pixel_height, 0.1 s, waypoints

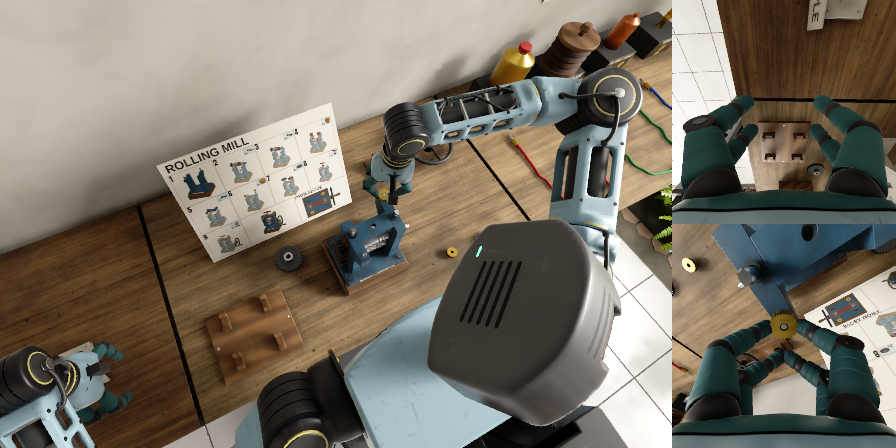R 134 682 396, 1 100 9, -100 0 8, 20, tips 18 -18 130, 19 18 131, -19 5 126, -19 -5 127. L -387 715 -5, 0 100 0, -44 0 90, 61, tips 19 39 131, 19 -39 131, -19 -39 131, -19 39 131. Base. Camera 915, 3 91 40, 100 -4 0

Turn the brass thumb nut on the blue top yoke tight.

R385186234500518501486t501526487i499460475m500475483r500525483 L110380200500500500501t500500500i500500500m500500499r500500500 B499500500
